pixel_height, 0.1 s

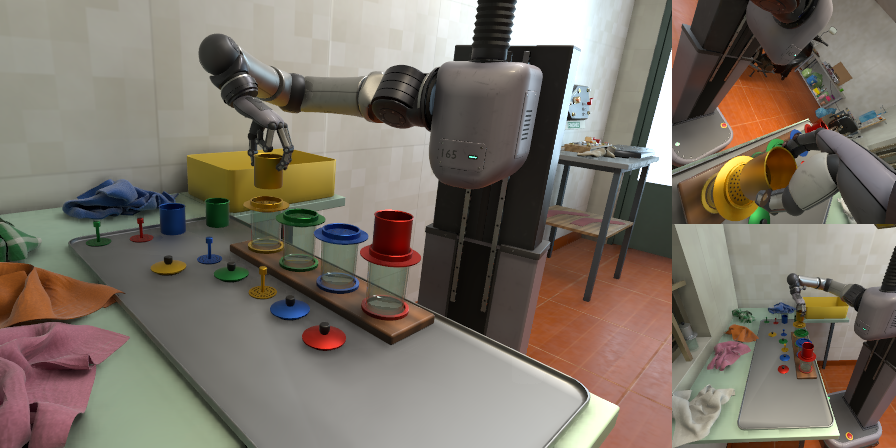R -112 143 800, 0 100 0, 89 0 -46, 45, tips 12 9 105, 20 67 105, 5 66 105, -8 36 47. Base. Camera 327, 2 30 95, 100 -6 0

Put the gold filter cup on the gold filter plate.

R266170167500500500485t501517498i499492499m500491498r500500500 B500500500
